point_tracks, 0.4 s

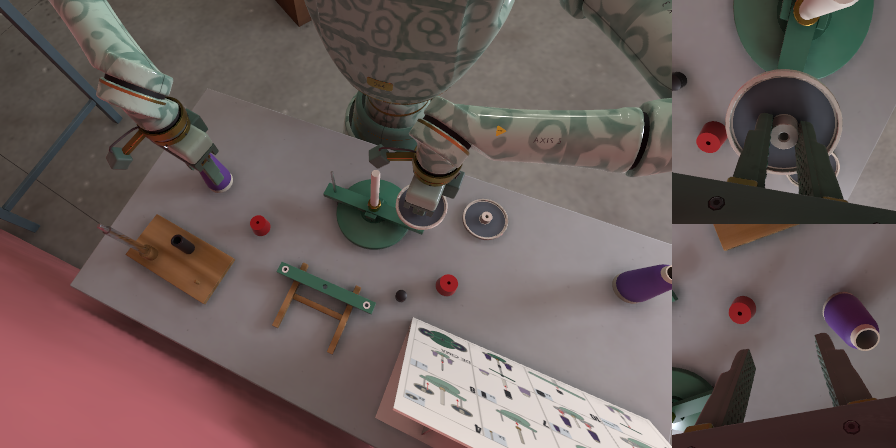R -238 -98 665, 9 38 92, -82 -49 29, 50. L 154 -39 658, 7 37 93, 41 -86 31, 20. Base. Camera 748, -8 -37 -93
0: (169.7, 127.9, 0.555)
1: (217.6, 177.8, 0.655)
2: (189.5, 160.3, 0.675)
10: (433.2, 167.2, 0.547)
11: (425.2, 191.9, 0.664)
12: (417.4, 210.9, 0.652)
base: (0.000, 0.000, 0.000)

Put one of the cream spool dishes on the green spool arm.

0: (169.9, 128.0, 0.555)
1: (217.8, 177.9, 0.655)
2: (189.6, 160.4, 0.675)
10: (432.3, 171.0, 0.556)
11: (423.9, 196.9, 0.672)
12: (418.0, 211.3, 0.663)
